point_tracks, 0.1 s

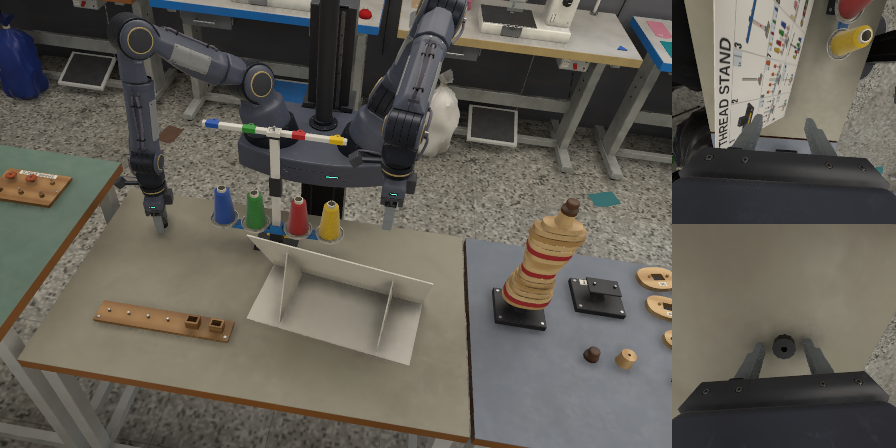R -509 -7 1510, -6 71 70, -12 -70 70, 56. L 117 -22 1150, -6 71 70, 14 -69 71, 60. Base. Camera 1099, 6 -71 -70
0: (153.3, 189.6, 1.426)
1: (159.4, 229.9, 1.484)
2: (162.5, 211.8, 1.537)
10: (395.1, 170.8, 1.066)
11: (388.8, 201.0, 1.179)
12: (386.2, 225.4, 1.121)
base: (0.000, 0.000, 0.000)

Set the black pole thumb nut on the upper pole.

0: (153.3, 189.4, 1.427)
1: (160.2, 224.8, 1.498)
2: (161.6, 216.2, 1.523)
